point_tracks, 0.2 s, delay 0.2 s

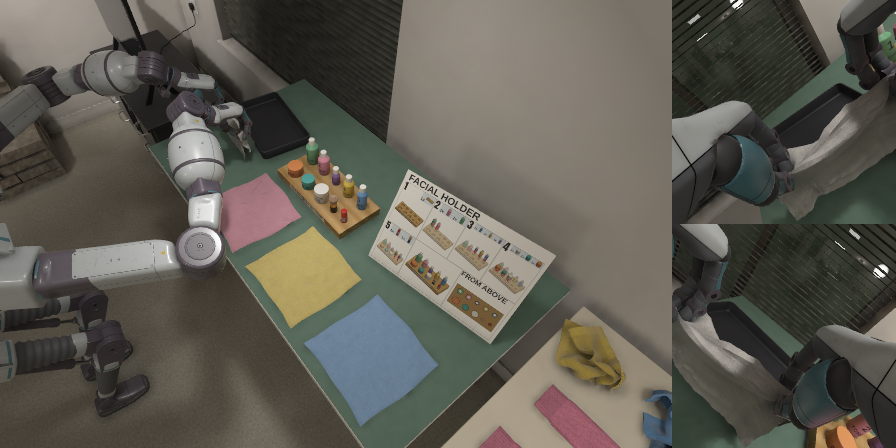R -333 -310 1390, 18 50 85, 67 -69 27, 0, tips 24 55 152, 30 74 153, 6 62 154. L -449 -429 1484, 16 50 85, -87 48 -12, 0, tips 23 -55 152, 31 -73 153, 6 -67 154. Base. Camera 1054, -1 -60 -80
0: (224.6, 107.7, 1.288)
1: (236.7, 135.3, 1.387)
2: (240.9, 131.6, 1.392)
3: (0.024, 0.055, 0.152)
4: (0.030, 0.074, 0.153)
5: (0.006, 0.062, 0.154)
10: (199.2, 80.8, 1.382)
11: (211.2, 108.1, 1.483)
12: (216.1, 105.7, 1.485)
13: (0.023, -0.055, 0.152)
14: (0.031, -0.073, 0.153)
15: (0.006, -0.067, 0.154)
base: (0.000, 0.000, 0.000)

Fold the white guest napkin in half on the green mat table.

0: (217.1, 119.9, 1.299)
1: (231.1, 145.4, 1.400)
2: (235.2, 141.5, 1.405)
3: (0.025, 0.081, 0.140)
4: (0.029, 0.062, 0.148)
5: (0.007, 0.052, 0.149)
10: (194.7, 92.2, 1.400)
11: (208.5, 117.4, 1.502)
12: (213.2, 114.8, 1.504)
13: (0.025, -0.080, 0.141)
14: (0.030, -0.060, 0.149)
15: (0.006, -0.057, 0.150)
